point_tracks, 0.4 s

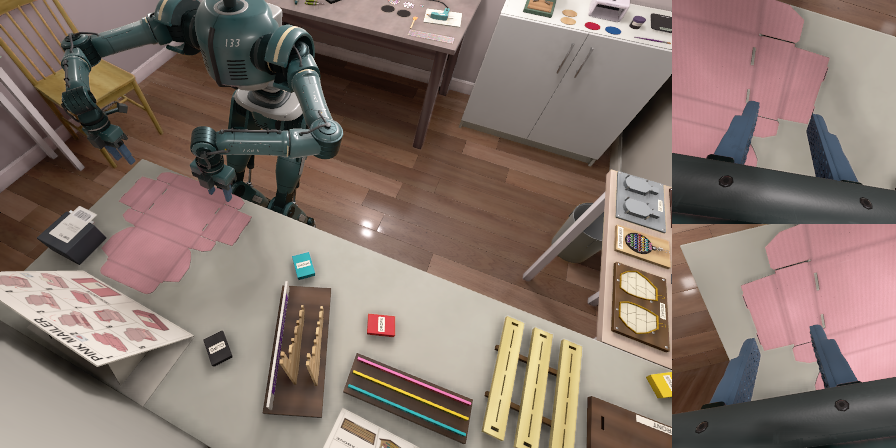R -667 -208 1129, 10 59 80, 91 28 -31, 48. L -339 -89 1049, -9 52 85, 91 38 -14, 46. Base. Camera 976, 1 -56 -83
0: (99.0, 126.2, 1.032)
1: (115.1, 154.5, 1.139)
2: (130.8, 159.3, 1.118)
10: (210.8, 165.5, 0.947)
11: (228.9, 196.7, 1.045)
12: (209.2, 188.2, 1.054)
base: (0.000, 0.000, 0.000)

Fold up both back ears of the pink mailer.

0: (98.6, 129.3, 1.034)
1: (115.6, 157.6, 1.139)
2: (129.5, 161.8, 1.121)
10: (209.9, 168.6, 0.949)
11: (227.1, 199.0, 1.047)
12: (209.4, 191.4, 1.055)
